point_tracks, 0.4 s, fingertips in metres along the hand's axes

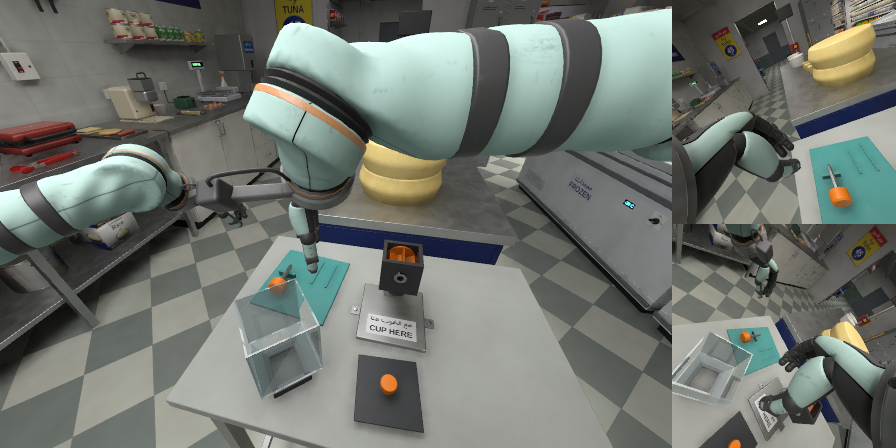R -33 32 333, 3 86 51, -15 -50 85, 48, tips 13 9 105, 18 69 106, 3 69 105. L -200 -11 528, 39 68 63, 4 67 -74, 13, tips 13 -27 104, 18 -52 105, 3 -52 105. Base. Head 3 23. Camera 530, -1 -83 -56
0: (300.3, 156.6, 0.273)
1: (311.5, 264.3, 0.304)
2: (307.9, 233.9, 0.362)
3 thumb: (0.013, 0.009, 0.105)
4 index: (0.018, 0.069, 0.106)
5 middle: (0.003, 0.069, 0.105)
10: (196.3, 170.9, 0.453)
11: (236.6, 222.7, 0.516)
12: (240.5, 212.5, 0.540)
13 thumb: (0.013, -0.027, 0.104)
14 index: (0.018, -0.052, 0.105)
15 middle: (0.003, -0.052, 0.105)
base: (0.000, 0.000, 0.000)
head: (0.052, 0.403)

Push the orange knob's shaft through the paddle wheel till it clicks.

0: (253.6, 197.3, 0.351)
1: (270.8, 273.2, 0.394)
2: (267.8, 261.3, 0.422)
3 thumb: (0.013, 0.026, 0.102)
4 index: (0.018, 0.055, 0.104)
5 middle: (0.003, 0.057, 0.104)
10: (196.2, 170.8, 0.452)
11: (236.6, 222.8, 0.515)
12: (240.5, 212.4, 0.540)
14 index: (0.018, -0.053, 0.106)
15 middle: (0.003, -0.053, 0.106)
head: (0.049, 0.404)
